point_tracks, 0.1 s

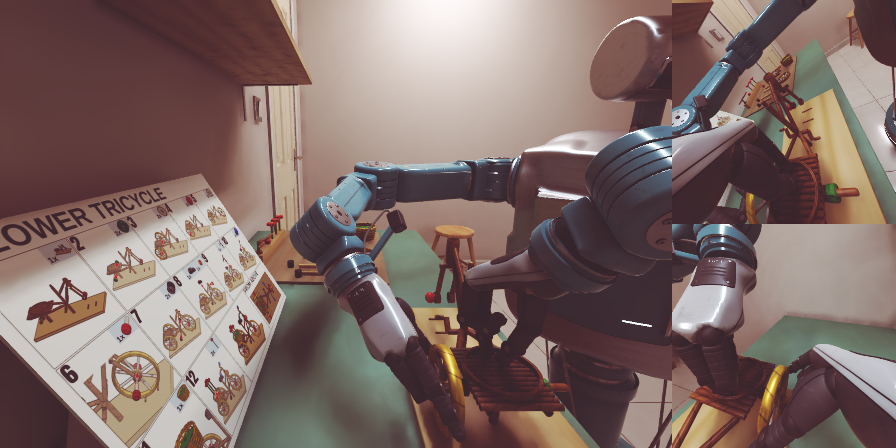R 113 173 347, 63 76 17, -4 26 -97, 71, tips 16 -12 123, 15 105 124, 6 43 74. L 179 142 354, 1 97 26, 49 22 -84, 0, tips 14 -37 124, 16 -56 126, 6 -44 74. Base. Camera 1121, -1 -97 -25
0: (370.7, 302.7, 0.326)
1: (427.1, 353.1, 0.391)
2: (450.0, 415.4, 0.303)
3: (0.016, -0.012, 0.123)
4: (0.015, 0.105, 0.124)
5: (0.006, 0.043, 0.074)
10: (508.5, 248.4, 0.324)
11: (502.4, 354.2, 0.346)
12: (486.2, 344.3, 0.363)
13: (0.014, -0.037, 0.124)
14: (0.016, -0.056, 0.126)
15: (0.006, -0.044, 0.074)
base: (0.000, 0.000, 0.000)

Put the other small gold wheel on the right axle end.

0: (370.3, 303.3, 0.326)
1: (426.8, 353.6, 0.391)
2: (449.6, 416.0, 0.303)
3: (0.015, -0.012, 0.123)
4: (0.015, 0.106, 0.124)
10: (507.6, 253.3, 0.324)
11: (502.5, 358.8, 0.346)
12: (485.9, 348.6, 0.363)
13: (0.014, -0.037, 0.125)
14: (0.016, -0.058, 0.126)
